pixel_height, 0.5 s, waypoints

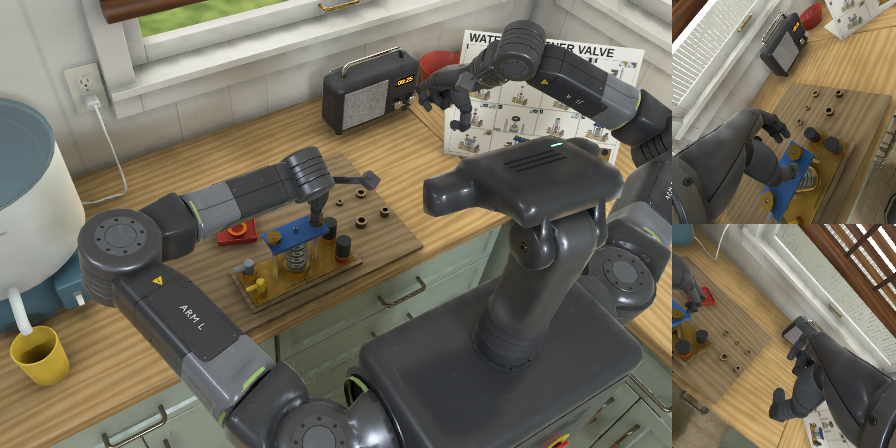R 227 690 866, 0 100 0, -67 0 75, 31, tips 16 15 107, 16 78 108, 6 44 74, -10 40 66, -21 39 60. L -2 820 746, 0 100 0, 0 0 -100, 41, tips 15 -19 124, 24 -75 125, 6 -75 125, -10 -40 65, -21 -39 59. Base. Camera 994, 3 75 66, 100 -5 0

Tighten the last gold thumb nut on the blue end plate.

R439119304500500500499t500501500i500499500m500500500r500500499l500500500 L276217225500491500521t500511500i500489500m500489500r500500501l500500500 B500500500
